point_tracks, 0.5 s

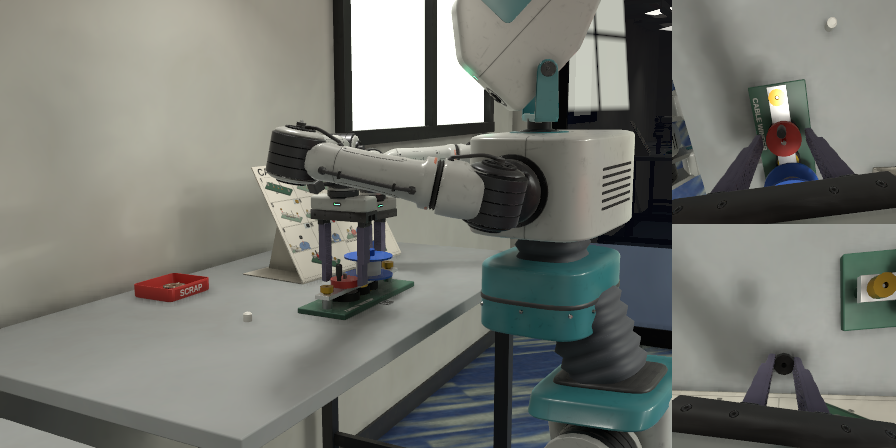R 93 103 1816, 2 99 15, -70 13 -71, 30. L 17 108 1495, 2 99 16, -86 -7 51, 72. Base. Camera 394, -2 -99 -15
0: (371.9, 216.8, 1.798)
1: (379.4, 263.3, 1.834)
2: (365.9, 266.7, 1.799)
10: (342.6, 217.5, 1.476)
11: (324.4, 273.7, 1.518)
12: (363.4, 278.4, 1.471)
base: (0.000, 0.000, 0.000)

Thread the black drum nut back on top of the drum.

0: (372.0, 216.8, 1.798)
1: (375.5, 264.3, 1.823)
2: (370.0, 265.7, 1.809)
10: (336.3, 188.9, 1.461)
11: (326.4, 247.3, 1.493)
12: (348.5, 249.5, 1.467)
